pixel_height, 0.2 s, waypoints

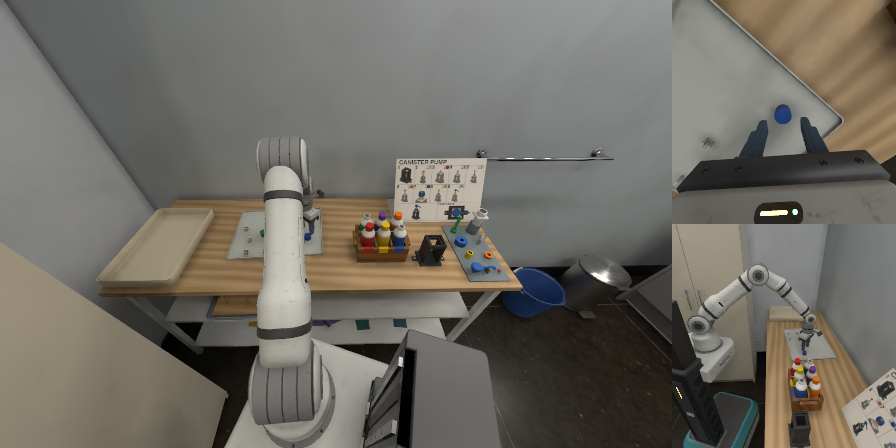R -126 683 702, 0 100 0, 75 0 -66, 47. Base. Head -72 43. Camera 750, 0 68 73, 100 0 0

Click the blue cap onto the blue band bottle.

R306229061 B500500500 E501500
